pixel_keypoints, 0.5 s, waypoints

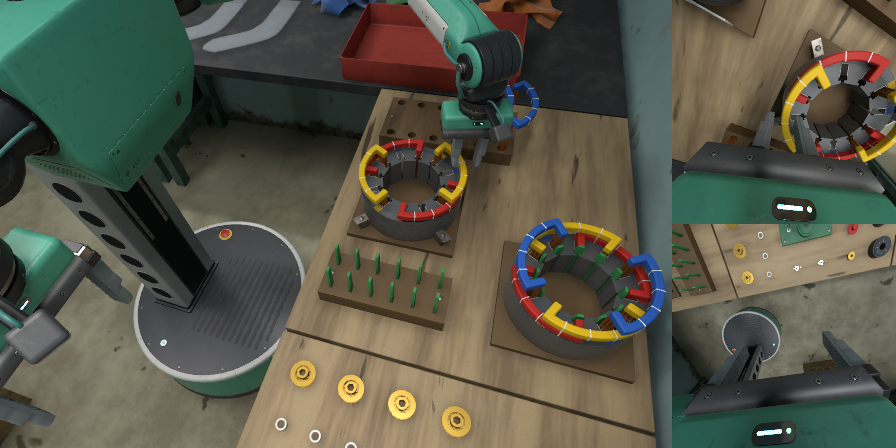R -241 118 399, 9 58 81, -32 79 -53, 110. L 245 -123 797, 9 58 81, -100 2 10, 29. Base. Camera 729, -9 -58 -81

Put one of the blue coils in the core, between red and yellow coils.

R150597501285594501197789501 L687220600657299592685305583 B500500500
